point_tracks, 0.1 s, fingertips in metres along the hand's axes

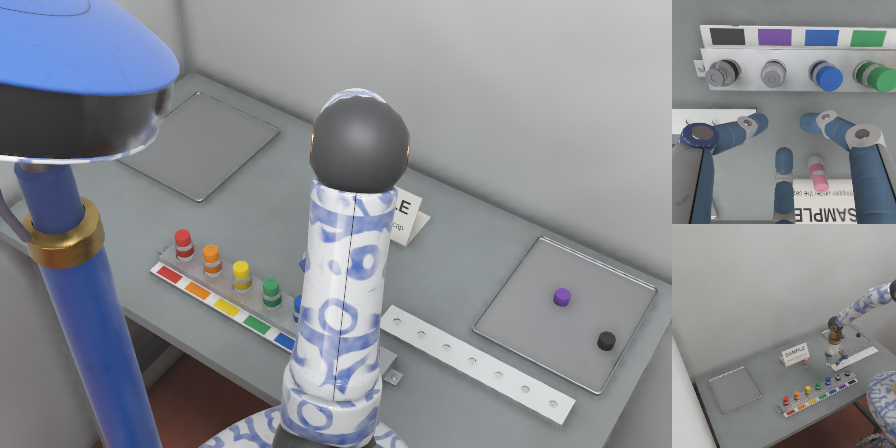R 13 83 1334, 0 69 72, -44 -65 62, 34, tips 0 -25 146, 22 13 146, -22 13 146. Base. Camera 1134, 0 -69 -72
0: (344.3, 222.9, 1.247)
1: (351.8, 290.3, 1.317)
2: (335.8, 265.5, 1.351)
3 thumb: (0.000, -0.025, 0.146)
4 index: (0.022, 0.013, 0.146)
5 middle: (-0.022, 0.013, 0.146)
base: (0.000, 0.000, 0.000)

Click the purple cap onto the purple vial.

0: (381.3, 223.2, 1.257)
1: (387.2, 290.3, 1.327)
2: (370.3, 265.6, 1.361)
